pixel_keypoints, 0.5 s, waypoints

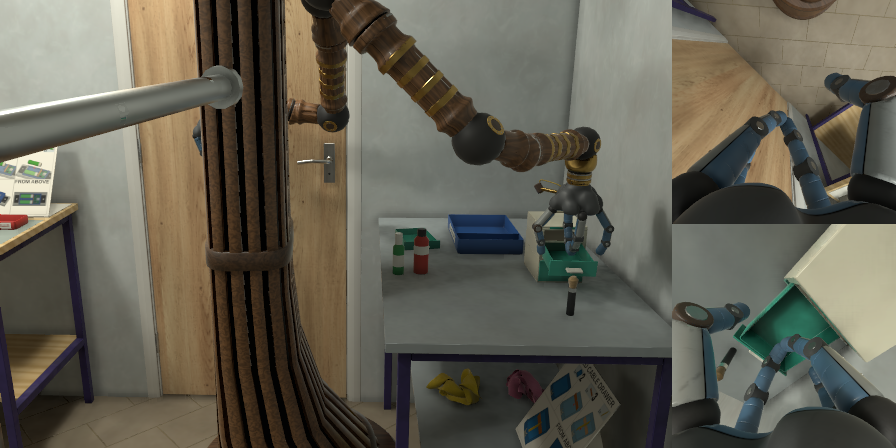R 618 65 1707, 1 94 34, 100 0 -5, 130, tips 0 -75 179, 6 1 178, 0 75 179, -6 0 177. L -410 -190 2194, 0 96 28, -1 28 -96, 150, tips 0 85 178, 8 0 181, 0 -85 179, -4 0 181. Base. Camera 1460, -1 -96 -28

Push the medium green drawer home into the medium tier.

R751474439714536453771536453t500499500i456499459m500500500r544501460 L377362500374422502383408498t500501500i448500453m500500500r551500454 B500500500
